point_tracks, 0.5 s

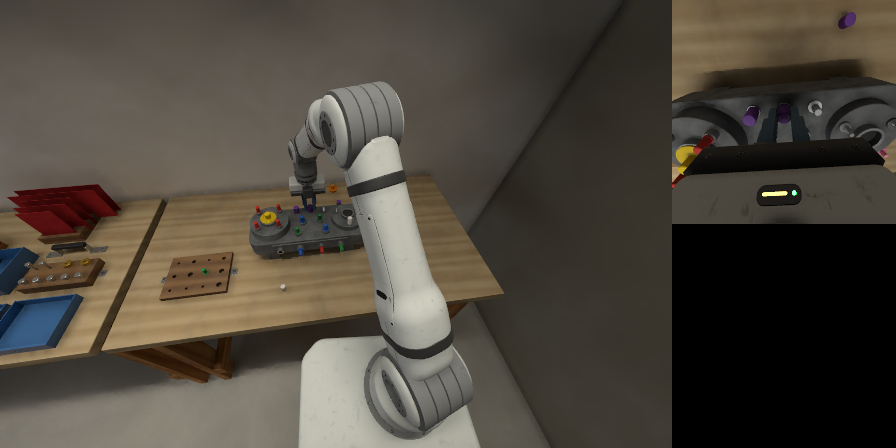R -92 -62 839, 0 65 76, 99 -11 9, 18. Base. Head -3 49. Camera 725, 0 -65 -76
0: (305.7, 178.1, 0.748)
1: (303.6, 205.8, 0.837)
2: (314.3, 204.8, 0.841)
base: (0.000, 0.000, 0.000)
head: (-0.051, 0.862)

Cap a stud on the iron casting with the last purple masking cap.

0: (305.5, 177.1, 0.746)
1: (300.5, 205.3, 0.834)
2: (317.2, 203.6, 0.839)
